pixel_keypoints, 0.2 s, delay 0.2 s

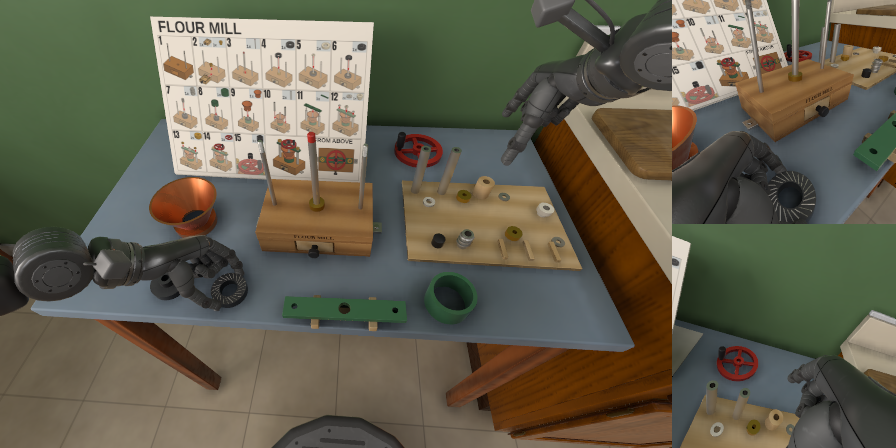R 258 -138 472, -24 53 81, 32 -75 58, 72, tips 15 -13 123, 15 106 124, 6 44 74, -10 40 66, -22 39 60. L -182 103 525, 51 69 52, -40 72 -56, 32, tips 15 -14 124, 15 -78 125, 6 -44 68, -10 -40 60, -21 -40 55. Base. Head 4 45. Camera 1292, -1 -62 -79

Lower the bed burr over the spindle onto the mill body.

R740246500671388503670337497t500500501i500499500m500500500r500500500l500500500 L329504464381593477393565462t501482497i502519497m500500495r500499497l500499497 B500500500
